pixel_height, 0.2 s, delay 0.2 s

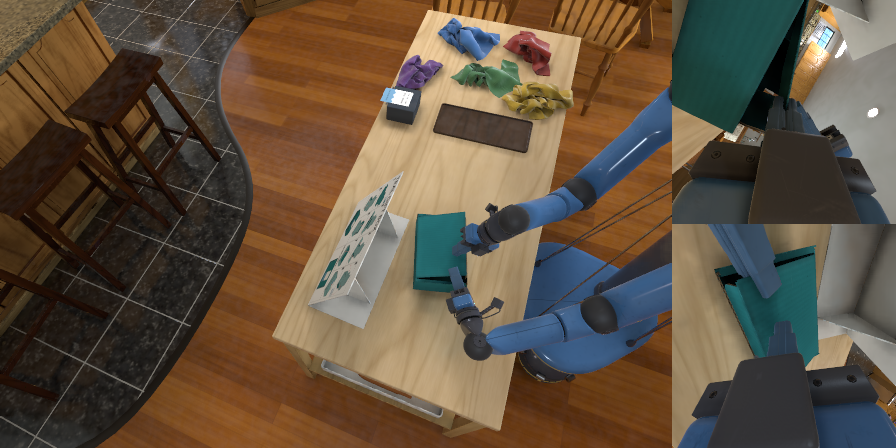R 281 1148 546, -46 88 6, -88 -47 11, 0. L 271 1181 489, -12 10 99, -36 -93 5, 5. Base. Camera 1296, -6 87 49, 100 7 0

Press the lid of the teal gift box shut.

R456250139500500501500 L453272112500501498532 B500500500
